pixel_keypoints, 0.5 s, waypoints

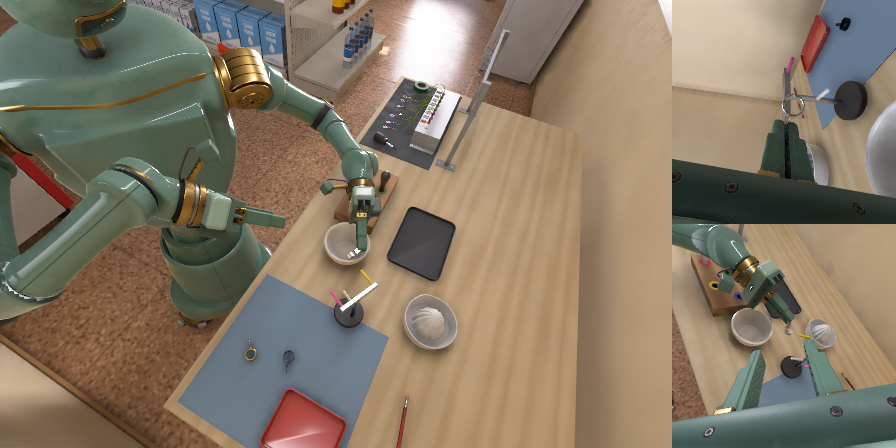R -114 -9 533, 76 15 63, 59 21 -78, 42. L 57 48 673, -1 92 -38, -5 38 92, 2. Camera 1528, 7 -56 -83

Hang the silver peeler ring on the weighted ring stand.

R364471501428486500443496500 L524463504526536498526533507
